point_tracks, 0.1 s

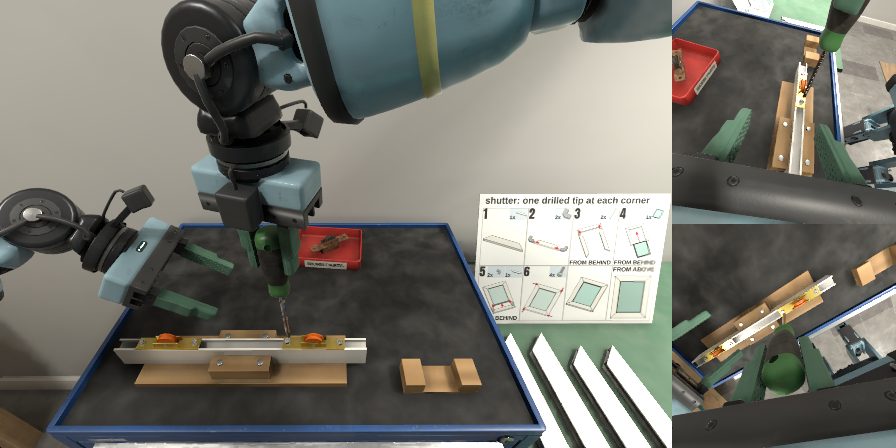R -72 40 350, 1 79 62, 95 18 -26, 34. L -172 92 433, 82 45 35, -1 63 -78, 70. Base. Head 0 38. Camera 480, 0 -79 -61
0: (254.2, 163.3, 0.276)
1: (252.5, 252.7, 0.357)
2: (293.9, 262.5, 0.343)
10: (125.4, 252.4, 0.391)
11: (204.0, 313.9, 0.398)
12: (223.9, 263.9, 0.468)
base: (0.000, 0.000, 0.000)
head: (0.001, 0.662)

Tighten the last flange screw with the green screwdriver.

0: (254.6, 163.1, 0.276)
1: (262.6, 258.8, 0.348)
2: (281.3, 256.2, 0.352)
10: (125.4, 252.7, 0.391)
11: (204.0, 314.2, 0.398)
12: (223.9, 264.1, 0.468)
